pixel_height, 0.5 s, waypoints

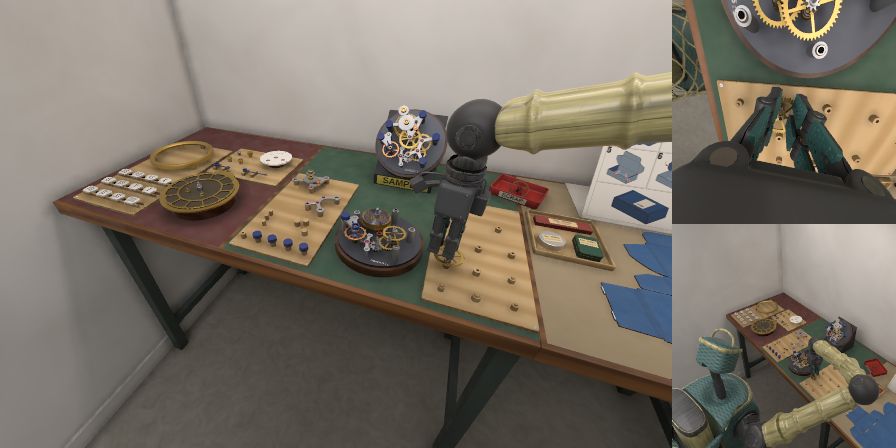R 216 396 449, 1 100 0, 55 0 84, 17. Base. Camera 453, 0 61 79, 100 0 0

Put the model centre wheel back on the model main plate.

R444243057500500500483
